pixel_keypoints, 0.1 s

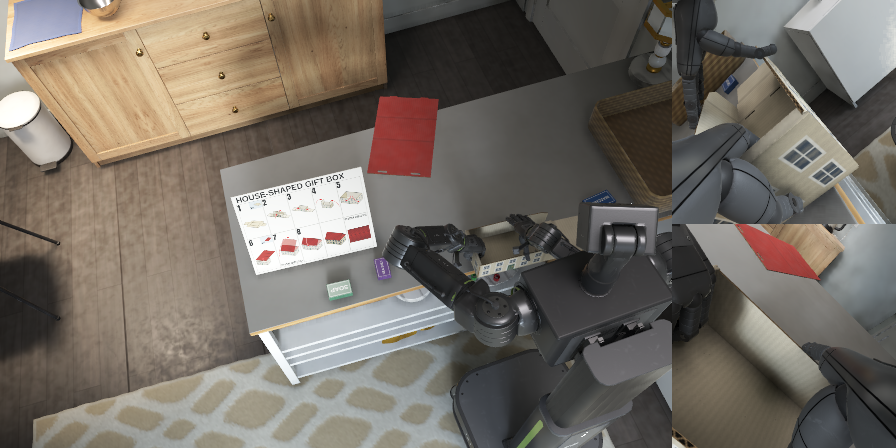R 581 56 1878, 12 52 84, -22 -81 54, 81, tips 13 -32 89, 21 121 82, 4 129 85, -15 121 82, -32 104 71. L 446 110 1915, 12 49 86, -96 29 -3, 3, tips 12 -30 104, 18 -45 104, 3 -46 103, -11 -48 101, -23 -48 91. Base. Camera 2518, -12 -50 -86

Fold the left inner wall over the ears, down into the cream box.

R686496501687546501674506501t499501501i499495504m500500499r500500500l500500500 L639525504633552503637551503t501489496i499505498m500502499r500501499l500501499 B500500500
